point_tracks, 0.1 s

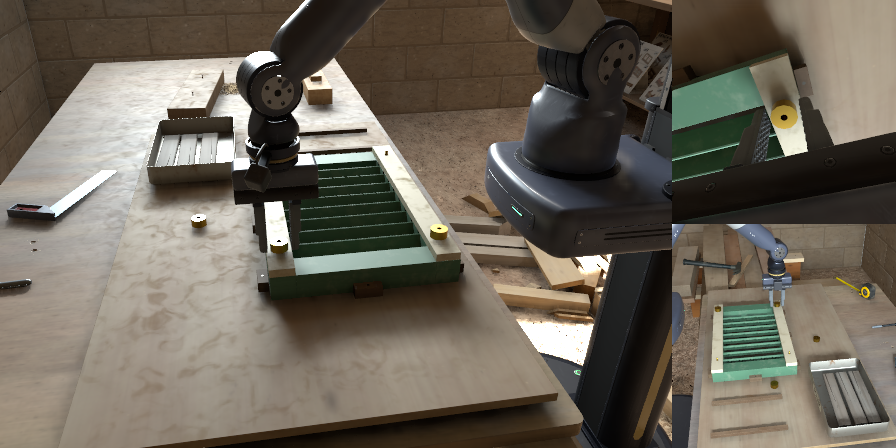R -81 24 836, 1 87 49, -99 9 -14, 33. Base. Camera 520, 0 -88 -48
0: (273.0, 161.3, 0.778)
1: (296.7, 238.2, 0.840)
2: (259.1, 241.5, 0.833)
base: (0.000, 0.000, 0.000)

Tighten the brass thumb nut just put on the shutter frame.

0: (273.3, 161.5, 0.779)
1: (293.9, 234.5, 0.851)
2: (262.0, 246.1, 0.823)
